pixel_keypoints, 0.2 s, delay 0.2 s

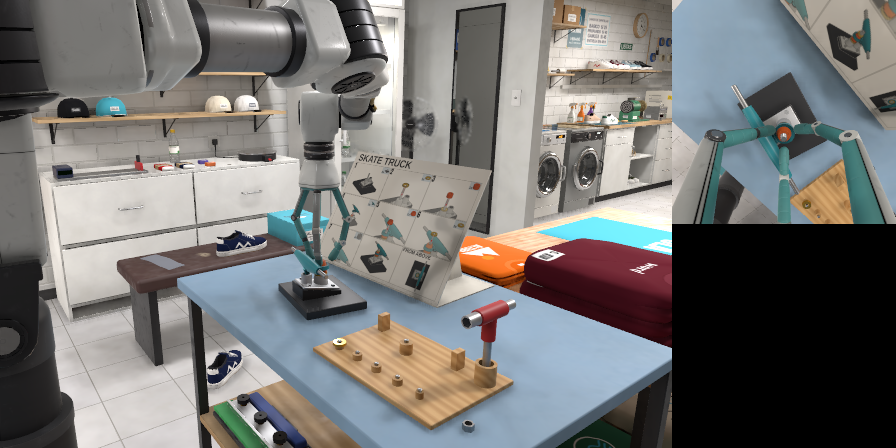R -32 67 1085, 1 97 26, 81 15 -56, 33, tips 0 -22 199, 21 12 200, -20 12 199. Base. Camera 437, 0 -97 -25

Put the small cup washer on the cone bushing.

R481430454474512470497520466t500499500i500501500m499500500
